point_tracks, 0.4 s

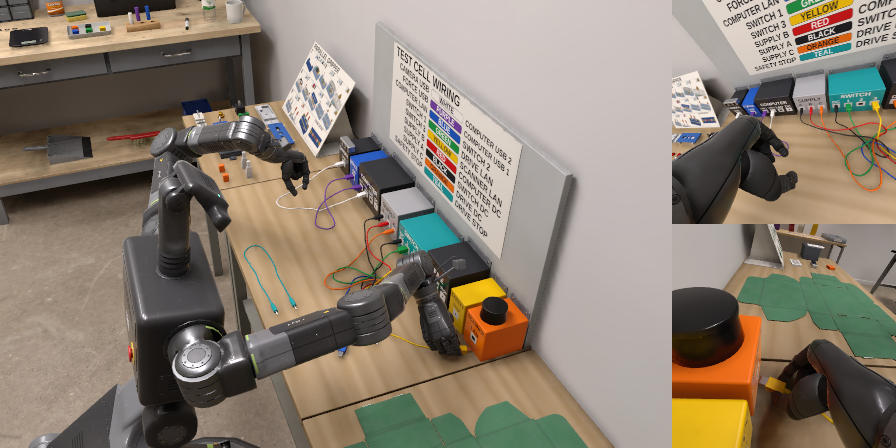R 293 298 1562, 45 71 54, 2 59 -81, 5, tips 16 33 124, 16 61 126, 7 44 74, -10 40 66, -21 39 60. L -97 -96 1719, 20 87 44, -63 46 -62, 12, tips 14 -28 124, 15 -66 126, 7 -43 74, -10 -40 66, -21 -39 59. Base. Camera 1183, 0 -81 -59
0: (438.0, 314.8, 1.498)
1: (455.4, 342.5, 1.572)
2: (457.2, 350.1, 1.552)
3: (0.016, 0.033, 0.124)
4: (0.016, 0.061, 0.126)
5: (0.007, 0.044, 0.074)
6: (-0.010, 0.040, 0.066)
7: (-0.021, 0.039, 0.060)
10: (288.0, 145.3, 1.666)
11: (294.4, 189.7, 1.709)
12: (302.5, 184.6, 1.729)
13: (0.014, -0.028, 0.124)
14: (0.015, -0.066, 0.126)
15: (0.007, -0.043, 0.074)
16: (-0.010, -0.040, 0.066)
17: (-0.021, -0.039, 0.059)
base: (0.000, 0.000, 0.000)

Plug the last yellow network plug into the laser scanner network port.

0: (437.9, 315.4, 1.499)
1: (455.3, 343.7, 1.572)
2: (456.8, 349.9, 1.556)
3: (0.021, 0.071, 0.103)
4: (0.024, 0.022, 0.103)
5: (0.007, 0.044, 0.071)
6: (-0.010, 0.040, 0.063)
7: (-0.020, 0.039, 0.057)
10: (288.1, 145.3, 1.665)
11: (294.5, 189.7, 1.709)
12: (302.5, 184.6, 1.728)
13: (0.015, -0.028, 0.124)
14: (0.015, -0.066, 0.125)
17: (-0.021, -0.039, 0.060)
